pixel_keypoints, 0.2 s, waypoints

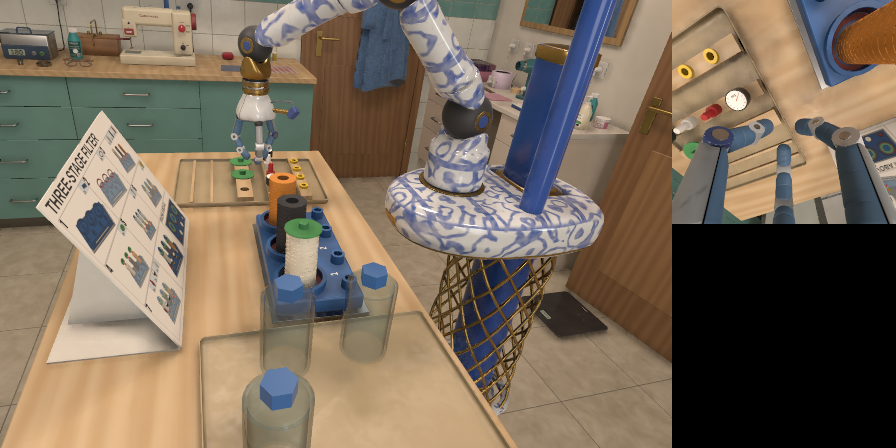R -192 -165 1088, -8 87 49, -67 31 -67, 29, tips 0 -22 146, 20 12 146, -19 11 147. Base. Camera 552, 9 -87 -49

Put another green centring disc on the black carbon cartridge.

R414326553421394548408398553t500500500i500499500m500500500 B500500500
